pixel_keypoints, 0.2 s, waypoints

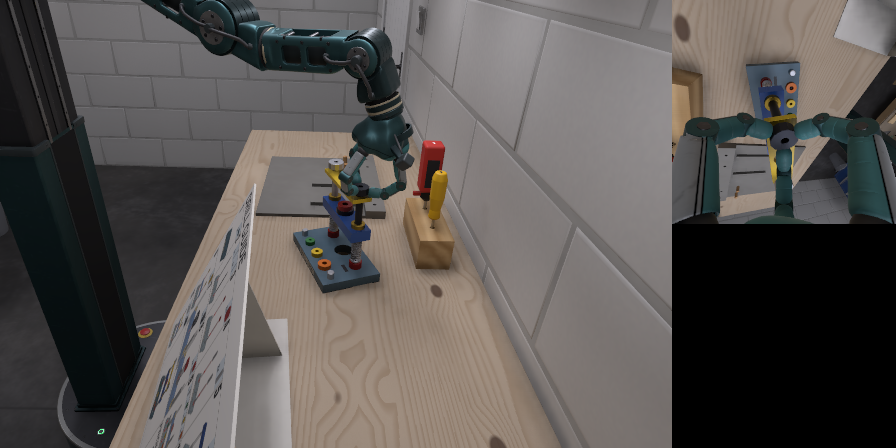R 41 -57 820, -31 78 53, -93 -36 -1, 27, tips 0 -23 135, 18 11 135, -18 10 135. Base. Camera 547, 4 -86 -51

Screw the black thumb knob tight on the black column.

R545364500529456499514447499t500501500i497497498m502497499 B500500500
